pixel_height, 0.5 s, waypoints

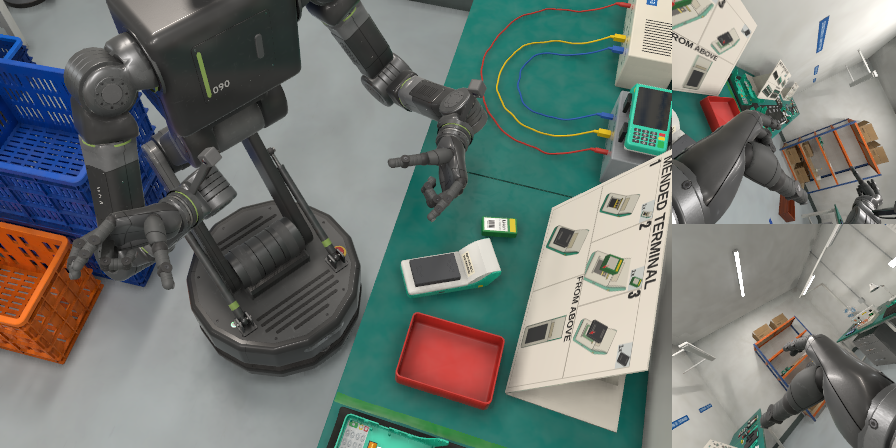R -316 752 413, 6 -12 -99, -91 -41 -1, 96, tips 15 -12 123, 24 105 124, 6 106 125, -10 40 66, -21 39 60. L 95 890 640, -84 -14 -53, -51 -15 85, 72, tips 15 12 123, 15 -105 124, 6 -44 75, -10 -40 67, -21 -39 60. Base. Camera 1140, -3 84 54, 100 4 0

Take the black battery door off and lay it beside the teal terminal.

R175235423446507559500t500500500i500500500m500500500r500500500l499500500 L413188249500500500495t500497501i500508502m500500500r500500500l500501500 B500500499
